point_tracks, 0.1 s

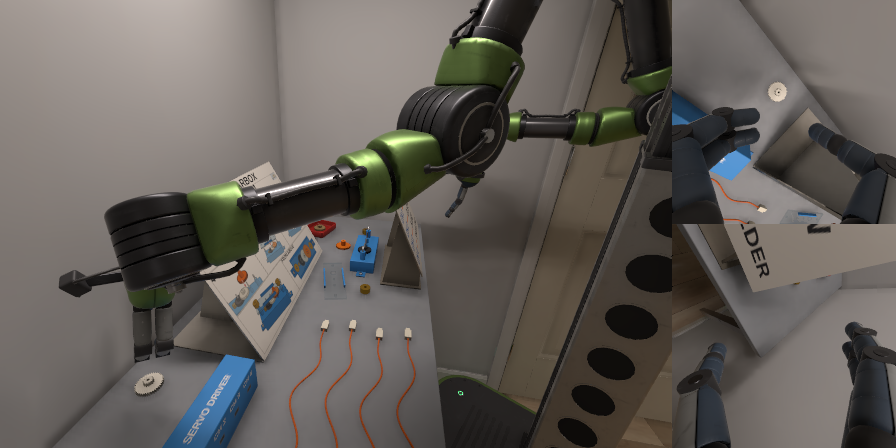R 307 -91 961, -64 52 56, -63 -78 1, 126, tips 0 -75 146, 12 74 147, -12 74 147. L -268 149 441, -34 79 51, -47 -61 64, 48, tips 0 33 130, 12 -31 130, -12 -32 131. Base. Camera 443, 1 -92 -39
0: (467.5, 169.8, 0.893)
1: (448.3, 211.9, 0.960)
2: (418.8, 175.4, 0.962)
3: (0.000, -0.075, 0.146)
4: (0.012, 0.074, 0.147)
5: (-0.012, 0.074, 0.147)
10: (150.7, 267.0, 0.380)
11: (146.1, 308.4, 0.463)
12: (149.9, 347.7, 0.420)
13: (0.000, 0.033, 0.130)
14: (0.012, -0.031, 0.130)
15: (-0.012, -0.032, 0.131)
base: (0.000, 0.000, 0.000)

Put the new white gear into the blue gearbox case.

0: (467.4, 169.9, 0.894)
1: (448.1, 212.0, 0.961)
2: (418.7, 175.4, 0.962)
10: (143.9, 271.8, 0.406)
11: (137.9, 317.6, 0.480)
12: (141.9, 353.2, 0.435)
14: (0.012, -0.032, 0.130)
15: (-0.012, -0.031, 0.131)
